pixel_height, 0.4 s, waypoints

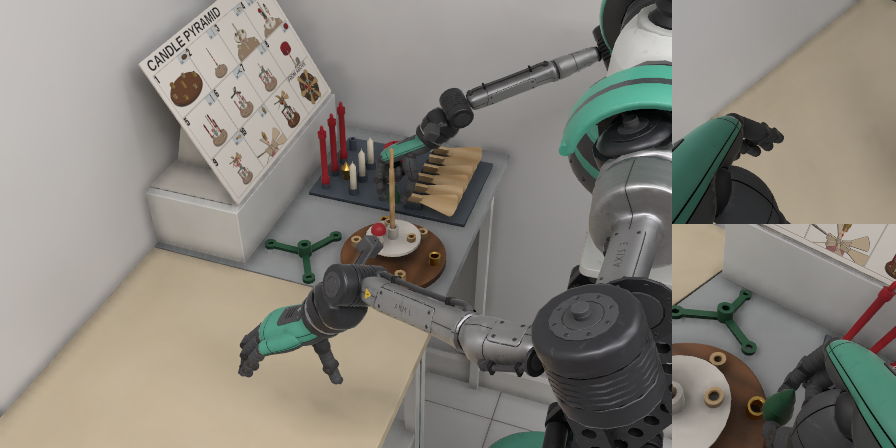R 63 994 1329, -11 95 -28, -93 0 36, 13, tips 16 28 124, 15 67 125, 6 44 64, -10 41 57, -22 41 52. L -102 849 754, 1 100 0, 94 -1 -35, 96, tips 15 12 123, 21 -106 124, 4 -106 125, -13 -107 122, -28 -104 102. Base. Camera 1075, -3 62 78, 100 6 0

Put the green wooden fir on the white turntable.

R403208099500560501487t501511497i501489497m500500500r500501499l500501499 L295365227 B500500500
